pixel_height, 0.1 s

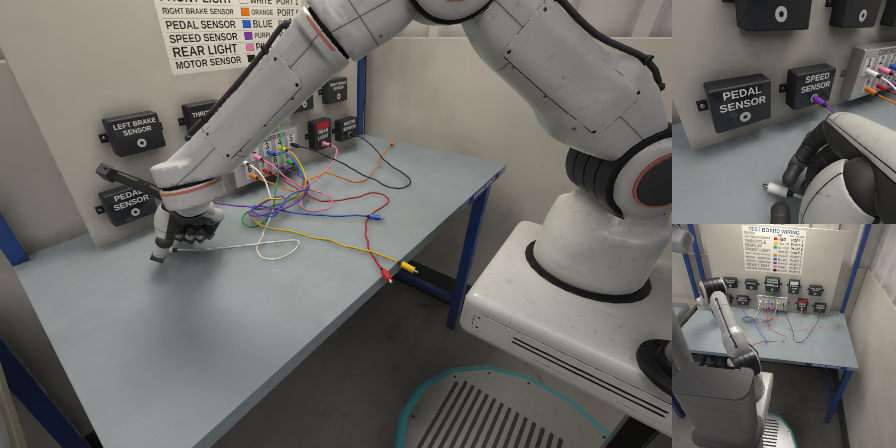R -371 398 573, -51 86 -1, -3 0 100, 11, tips 24 43 154, 25 89 157, 9 62 105, -14 57 94, -31 56 85. Base. Camera 422, -1 52 86, 100 2 0

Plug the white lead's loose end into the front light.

R166248020500500500499t500500501i500500500m500500500r500500500l500500500 B500500500
